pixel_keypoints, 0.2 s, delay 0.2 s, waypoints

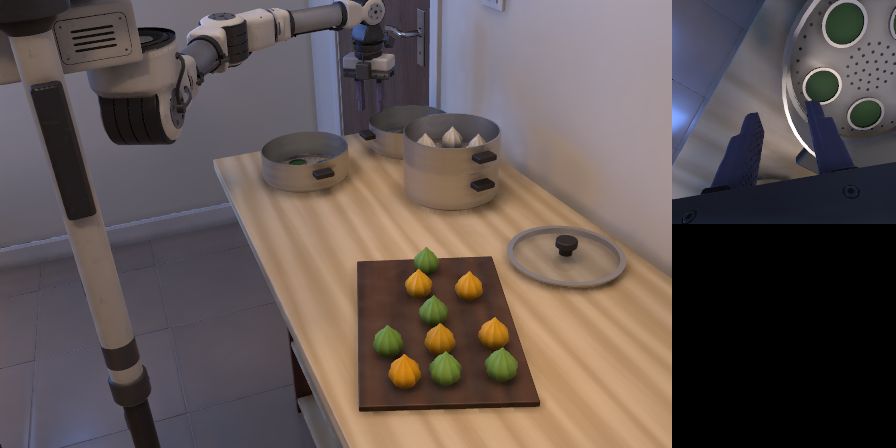R 83 -281 1644, 7 87 49, 92 14 -38, 36. Base. Camera 644, -6 -87 -48

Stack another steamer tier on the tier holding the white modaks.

R532270510524342510544345510 B499500500
